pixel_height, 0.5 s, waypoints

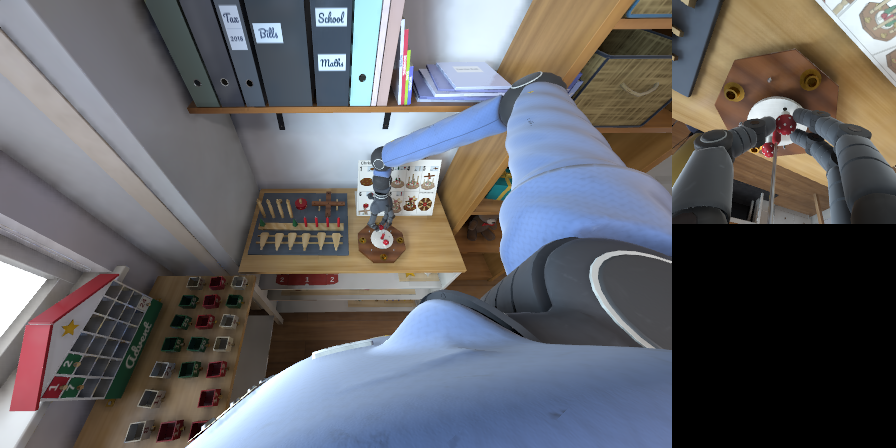R 214 880 641, 11 98 -17, 84 -1 54, 19, tips 0 -21 176, 15 21 178, -15 19 178. Base. Head -23 53. Camera 980, 0 80 60, 100 0 0

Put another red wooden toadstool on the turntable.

R379225094501500502485t500507498i500496499m500494499 B500500500 E501500
